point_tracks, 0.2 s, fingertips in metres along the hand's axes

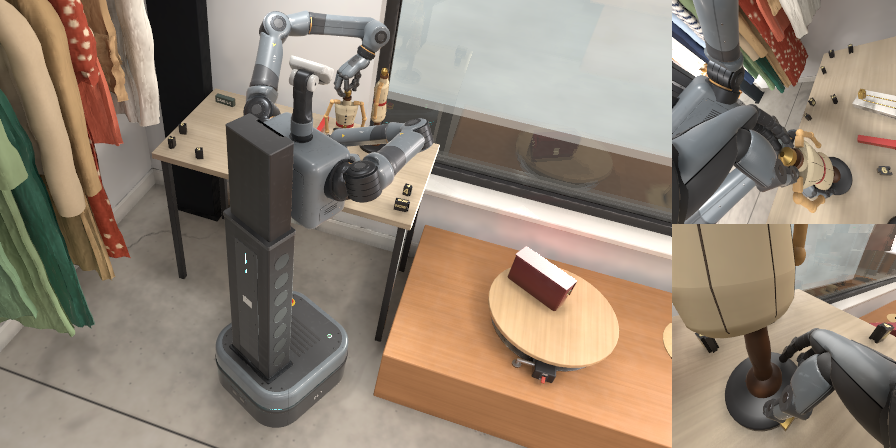R 33 -222 2296, -32 26 91, 92 -15 36, 41, tips 18 6 124, 27 84 125, 6 44 74, -13 41 66. L 43 -479 2092, 1 69 72, 86 -37 35, 35, tips 17 -21 123, 26 -72 125, 6 -72 125, -13 -41 67. Base. Camera 1428, 8 -73 -68
0: (353.9, 155.1, 2.186)
1: (336.1, 167.2, 2.285)
2: (350.5, 165.4, 2.307)
3 thumb: (0.018, 0.006, 0.124)
4 index: (0.027, 0.084, 0.125)
5 middle: (0.006, 0.044, 0.074)
6 ring: (-0.013, 0.041, 0.066)
10: (347.2, 58.7, 2.005)
11: (353.5, 86.5, 2.102)
12: (340.4, 91.0, 2.083)
13 thumb: (0.017, -0.021, 0.123)
14 index: (0.026, -0.072, 0.125)
15 middle: (0.006, -0.072, 0.125)
16 ring: (-0.013, -0.041, 0.067)
base: (0.000, 0.000, 0.000)

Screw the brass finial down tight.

0: (353.6, 156.5, 2.192)
1: (335.8, 168.8, 2.290)
2: (350.2, 167.0, 2.313)
3 thumb: (0.017, 0.006, 0.124)
4 index: (0.027, 0.085, 0.125)
5 middle: (0.006, 0.044, 0.073)
6 ring: (-0.013, 0.041, 0.065)
10: (347.8, 60.0, 2.003)
11: (350.8, 85.1, 2.109)
12: (342.8, 92.9, 2.079)
15 middle: (0.006, -0.073, 0.124)
